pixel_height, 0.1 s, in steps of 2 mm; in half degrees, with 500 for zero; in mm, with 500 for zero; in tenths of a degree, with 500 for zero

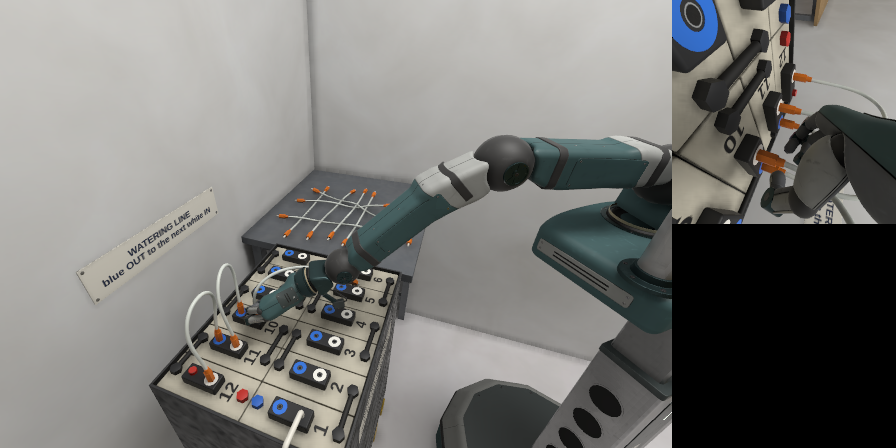R -186 565 523, -64 58 50, -63 -2 -78, 16, tips 17 26 106, 17 69 108, 6 44 77. Base. Camera 1479, 0 54 84, 100 1 0

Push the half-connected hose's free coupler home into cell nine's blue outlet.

R274303462487508492499t500500500i500500500m500500498 B500500500
